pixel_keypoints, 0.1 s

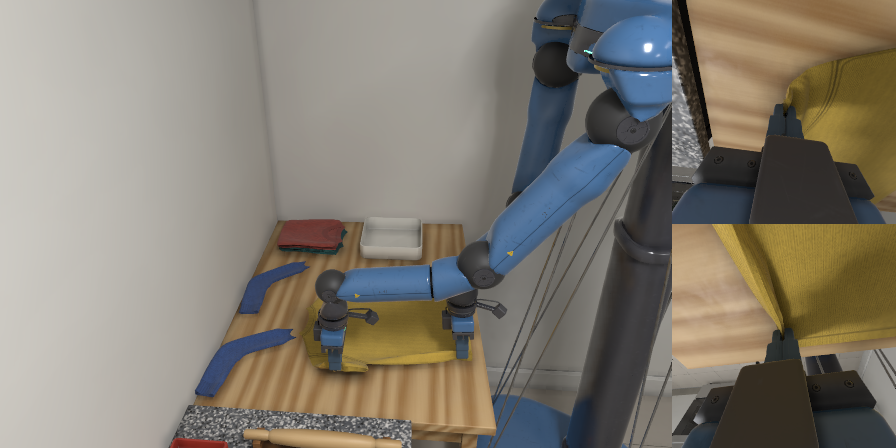R 310 315 1300, 11 90 42, 13 -44 89, 4. L -1 332 1259, 3 88 48, 12 -48 87, 5. Base. Camera 937, -5 -88 -48

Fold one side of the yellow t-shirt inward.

R625623503625690497624679502 L498633498499686500498700495 B500500500
